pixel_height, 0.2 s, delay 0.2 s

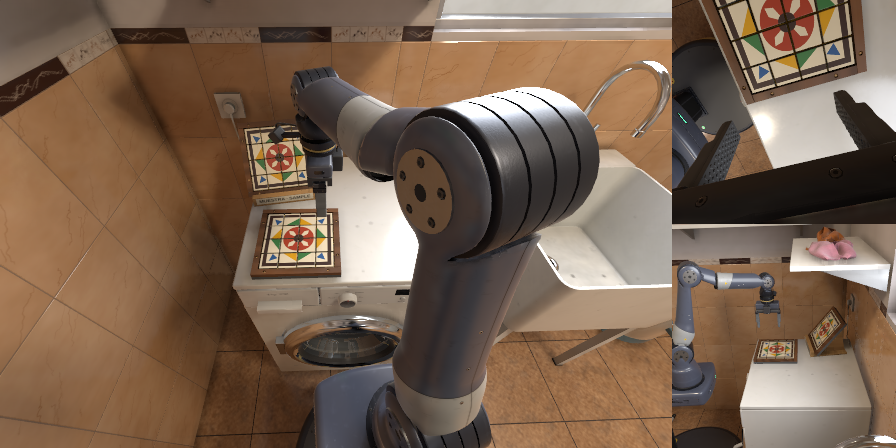R -32 414 453, 0 100 0, -3 0 100, 90. Base. Camera 621, 0 75 67, 100 0 0

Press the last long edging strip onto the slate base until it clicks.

done
